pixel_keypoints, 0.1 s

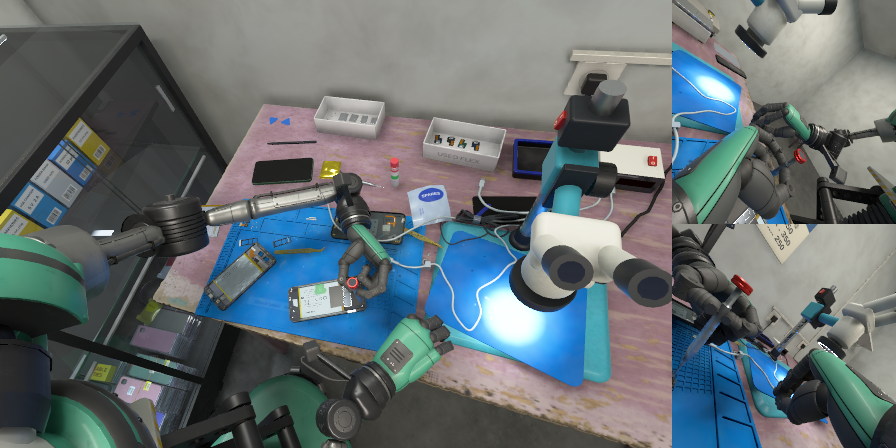R 159 183 625, 61 6 79, 46 -84 -29, 0, tips 13 40 123, 21 48 125, 4 50 125, -12 51 122, -28 53 109. L 31 129 633, -43 86 -28, -88 -33 33, 0, tips 18 -38 106, 19 -54 107, 7 -45 63, -10 -43 56, -22 -41 51. Camera 694, -15 -52 -84

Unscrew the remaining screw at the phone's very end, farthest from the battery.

R557676500585663501594646499t502503500i500503500m500500500r500500500l500501500 L543520502512605503522612503t503485492i503515489m500500500r500500500l501500501
